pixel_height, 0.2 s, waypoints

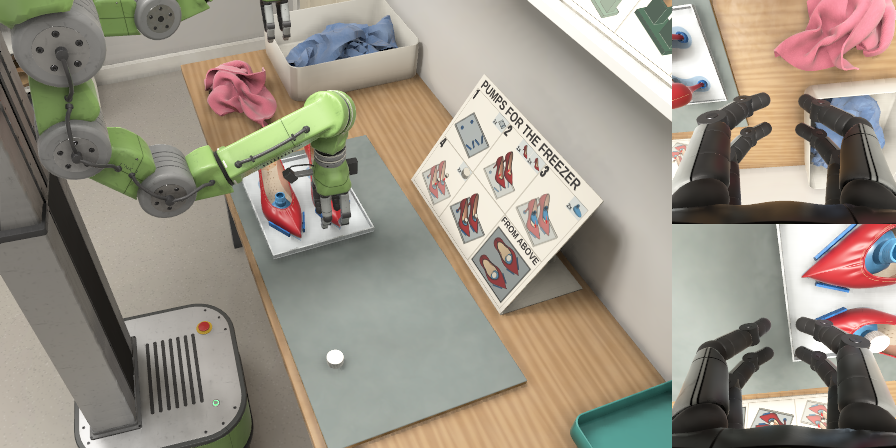R -14 928 923, 0 100 1, -25 -1 97, 25, tips 18 -21 147, 18 20 146, -18 20 147, -18 -20 146. L -144 781 1390, 0 100 0, -23 0 97, 29, tips 18 22 147, 18 -22 147, -18 -22 147, -18 22 146. Base. Camera 1041, 0 72 69, 100 0 0

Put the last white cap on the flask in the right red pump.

R331235111499483500499t500501500i500500500m500500500r500500500 L276030260500500499501t500501500i500500500m500500500r500500500 B500500500
